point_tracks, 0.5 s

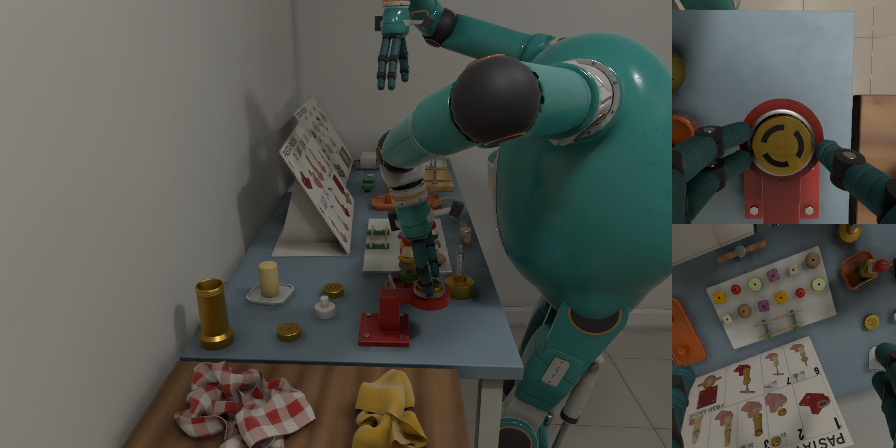R 133 -322 1207, 4 94 35, -38 34 -86, 126, tips 0 -75 146, 12 74 147, -12 74 147. L 161 95 952, 25 91 32, -15 36 -92, 46, tips 0 32 145, 12 -32 147, -12 -32 146. Base. Camera 544, -4 -93 -35
0: (394.9, 20.3, 1.165)
1: (403.8, 74.5, 1.270)
2: (385.2, 81.9, 1.144)
3: (0.000, -0.075, 0.146)
4: (0.012, 0.074, 0.147)
5: (-0.012, 0.074, 0.147)
10: (412.8, 214.4, 0.914)
11: (427.2, 286.3, 0.921)
12: (427.0, 269.2, 0.982)
13: (0.000, 0.032, 0.145)
14: (0.012, -0.032, 0.147)
15: (-0.012, -0.032, 0.146)
base: (0.000, 0.000, 0.000)

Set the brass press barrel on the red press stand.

10: (401.8, 199.4, 0.903)
11: (415.8, 275.4, 0.901)
12: (416.6, 253.1, 0.983)
13: (0.000, 0.043, 0.145)
14: (0.012, -0.043, 0.147)
15: (-0.012, -0.043, 0.146)
